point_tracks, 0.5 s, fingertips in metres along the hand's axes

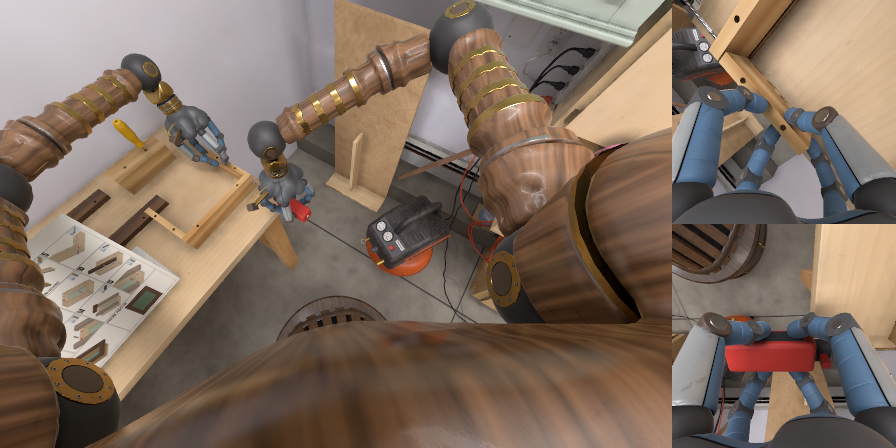R -147 -60 807, 1 43 90, -16 -89 43, 45, tips 0 -37 178, 29 -10 175, -11 28 173, -35 5 175. L -401 -221 853, 32 57 75, -54 77 -35, 13, tips 0 15 181, 42 0 174, -1 -18 180, -57 0 180. Base. Camera 743, 0 -42 -91
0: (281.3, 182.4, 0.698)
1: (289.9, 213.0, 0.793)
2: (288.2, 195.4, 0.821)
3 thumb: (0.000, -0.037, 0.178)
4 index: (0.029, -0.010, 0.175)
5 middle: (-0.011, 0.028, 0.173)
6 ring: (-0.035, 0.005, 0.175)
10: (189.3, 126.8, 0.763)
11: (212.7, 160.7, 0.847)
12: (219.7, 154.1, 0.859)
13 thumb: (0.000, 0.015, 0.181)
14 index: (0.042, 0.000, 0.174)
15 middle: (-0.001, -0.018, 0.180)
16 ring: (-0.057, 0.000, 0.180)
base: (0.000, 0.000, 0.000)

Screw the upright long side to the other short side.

0: (278.9, 180.4, 0.700)
1: (287.3, 209.1, 0.798)
2: (286.0, 195.5, 0.819)
3 thumb: (0.000, -0.005, 0.160)
4 index: (-0.006, 0.000, 0.151)
5 middle: (0.000, -0.005, 0.151)
6 ring: (0.004, 0.000, 0.151)
10: (194.5, 132.0, 0.777)
11: (217.5, 163.4, 0.866)
12: (221.6, 159.4, 0.874)
13 thumb: (0.000, 0.002, 0.173)
14 index: (0.033, 0.002, 0.177)
15 middle: (-0.001, -0.012, 0.177)
16 ring: (-0.046, 0.001, 0.179)
